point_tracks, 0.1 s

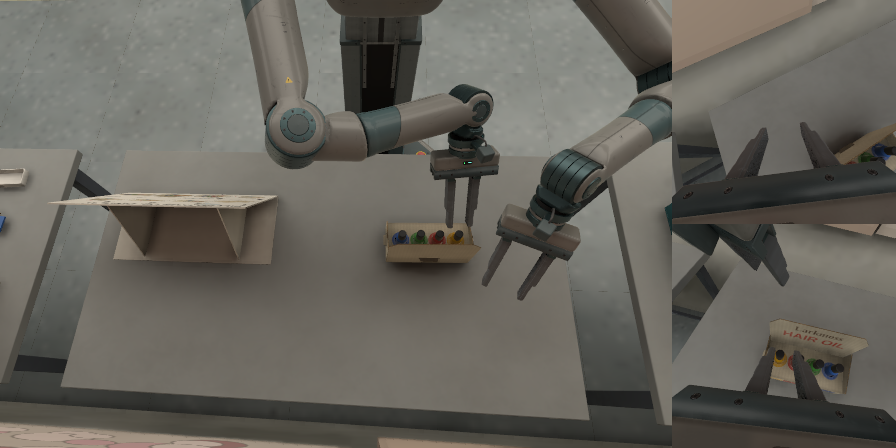R 276 -8 927, 9 84 54, -100 9 4, 32. L 338 123 831, -17 78 60, -91 -36 21, 60. Base. Camera 1858, -6 -37 -93
0: (462.1, 170.9, 0.863)
1: (470.0, 218.5, 0.926)
2: (446.5, 220.5, 0.928)
10: (530.7, 239.3, 0.758)
11: (483.8, 276.7, 0.839)
12: (523.4, 292.4, 0.822)
base: (0.000, 0.000, 0.000)

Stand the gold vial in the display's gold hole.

0: (456.4, 155.8, 0.830)
1: (471.3, 205.6, 0.893)
2: (434.1, 208.8, 0.895)
10: (530.7, 239.3, 0.758)
11: (483.7, 276.7, 0.839)
12: (523.4, 292.4, 0.822)
